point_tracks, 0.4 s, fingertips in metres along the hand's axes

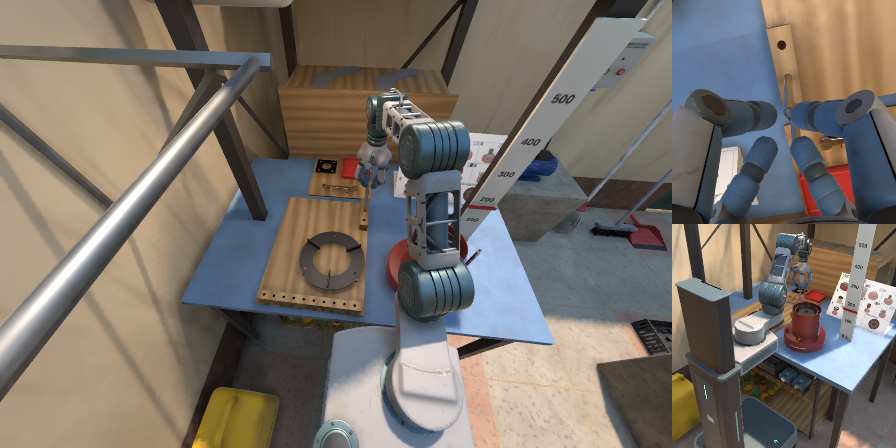R 125 -155 839, 0 62 79, -45 -70 55, 23, tips 0 -21 157, 21 0 157, 0 21 157, -21 0 157. Base. Head 7 53. Camera 793, 0 -61 -80
0: (373.8, 151.8, 0.745)
1: (372.7, 183.8, 0.828)
2: (366.3, 176.7, 0.851)
3 thumb: (0.000, -0.021, 0.157)
4 index: (0.021, 0.000, 0.157)
5 middle: (0.000, 0.021, 0.157)
6 ring: (-0.021, 0.000, 0.157)
base: (0.000, 0.000, 0.000)
head: (0.121, 0.919)

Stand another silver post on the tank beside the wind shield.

0: (371.0, 163.0, 0.785)
1: (370.1, 192.3, 0.868)
2: (364.1, 185.2, 0.892)
6 ring: (-0.020, 0.000, 0.157)
